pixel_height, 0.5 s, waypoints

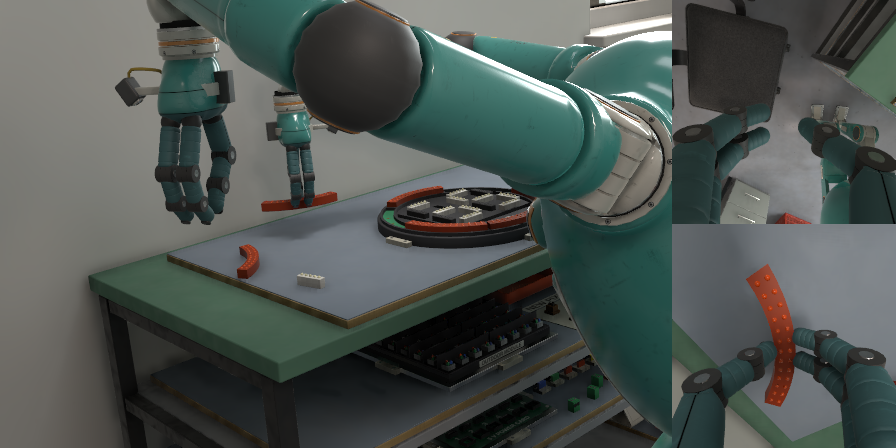R -97 383 1544, 0 100 -6, 21 -6 -98, 12, tips 0 -14 145, 12 14 147, -12 15 146. L -154 224 903, -2 100 -5, 35 5 94, 24, tips 0 21 145, 12 -20 146, -12 -20 146. Base. Camera 463, -2 27 96, 100 9 0

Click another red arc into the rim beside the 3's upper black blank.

R330190087498566499488t500516493i500488495m500488496 L204203239500500500499t500500500i500500500m500500500 B500500500
